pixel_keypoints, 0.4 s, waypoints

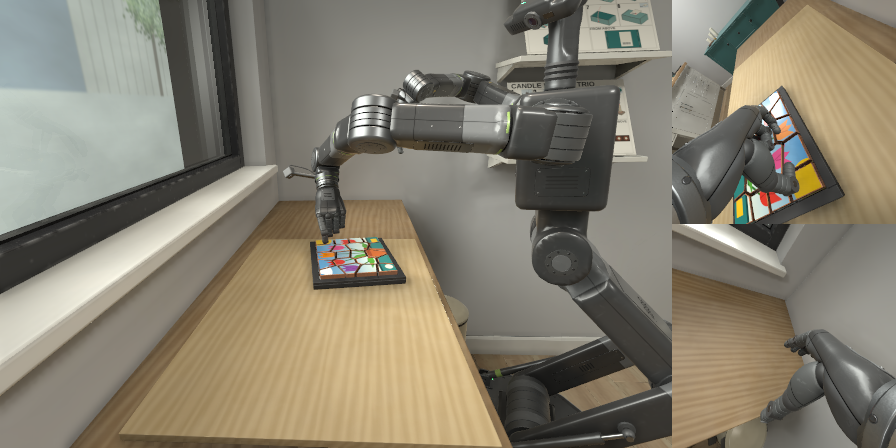R 165 -250 1219, 2 95 31, -76 -19 63, 96, tips 15 -12 123, 21 106 124, 4 106 125, -13 107 122, -28 104 102. L -30 44 956, 2 95 31, -8 -31 95, 31, tips 16 -15 107, 16 -79 108, 7 -44 68, -10 -40 60, -22 -40 54. Base. Camera 395, -3 -95 -31

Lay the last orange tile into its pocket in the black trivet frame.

R548332500563389500534386500t500499500 L503438444507505443502513450t500500500i500500500m500501506r500500503l501501506 B500500500
